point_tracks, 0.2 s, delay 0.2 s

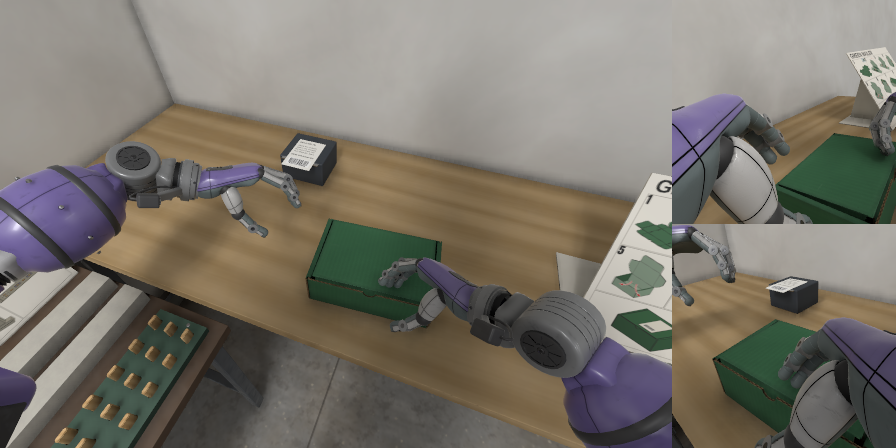R 91 125 498, -62 51 59, -11 -81 58, 59, tips 15 10 125, 21 84 125, 4 84 126, -12 84 121. L -102 -15 544, 59 66 45, -73 68 -5, 60, tips 15 -9 124, 21 -85 126, 4 -85 125, -13 -85 122. Base. Camera 570, 0 -65 -76
0: (455.4, 269.3, 0.426)
1: (397.2, 325.5, 0.475)
2: (386.5, 278.2, 0.521)
3: (0.015, 0.010, 0.125)
4: (0.021, 0.084, 0.125)
5: (0.004, 0.084, 0.126)
6: (-0.012, 0.084, 0.121)
10: (225.2, 163.1, 0.490)
11: (259.8, 230.2, 0.542)
12: (293.5, 198.9, 0.546)
13: (0.015, -0.009, 0.124)
14: (0.021, -0.085, 0.126)
15: (0.004, -0.085, 0.125)
16: (-0.013, -0.085, 0.122)
base: (0.000, 0.000, 0.000)

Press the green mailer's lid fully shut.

0: (452.8, 273.7, 0.436)
1: (396.0, 328.5, 0.484)
2: (385.6, 281.8, 0.530)
3: (0.016, 0.009, 0.125)
4: (0.022, 0.083, 0.126)
6: (-0.013, 0.085, 0.122)
10: (225.2, 163.1, 0.490)
11: (259.8, 230.2, 0.543)
12: (293.6, 198.8, 0.547)
13: (0.015, -0.009, 0.125)
